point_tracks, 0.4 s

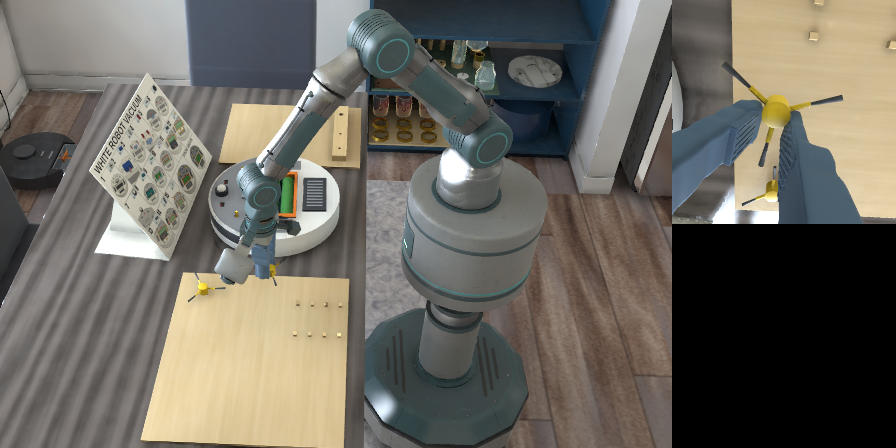R -165 108 1750, -2 75 66, -23 64 -74, 20. Base. Camera 2103, 2 -74 -67
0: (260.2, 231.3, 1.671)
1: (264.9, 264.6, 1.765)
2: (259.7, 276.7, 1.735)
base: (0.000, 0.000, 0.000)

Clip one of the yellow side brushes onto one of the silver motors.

0: (245.0, 195.6, 1.712)
1: (247.6, 232.6, 1.798)
2: (249.8, 238.2, 1.784)
